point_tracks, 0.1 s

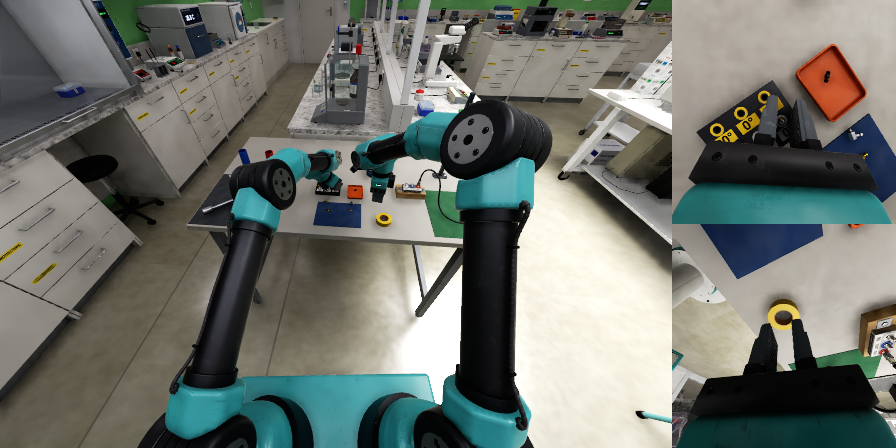R 157 -103 832, 3 68 73, 29 -70 65, 22. L 5 -178 1006, 48 20 86, 66 56 -50, 18. Camera 1500, 0 -68 -74
0: (381.2, 167.5, 0.745)
1: (376.3, 198.9, 0.819)
2: (378.2, 191.9, 0.846)
10: (321.9, 172.9, 0.903)
11: (338.9, 185.3, 0.996)
12: (333.3, 181.3, 1.015)

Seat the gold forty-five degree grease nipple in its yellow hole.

10: (321.7, 169.7, 0.892)
11: (338.9, 182.6, 0.985)
12: (333.2, 178.6, 1.004)
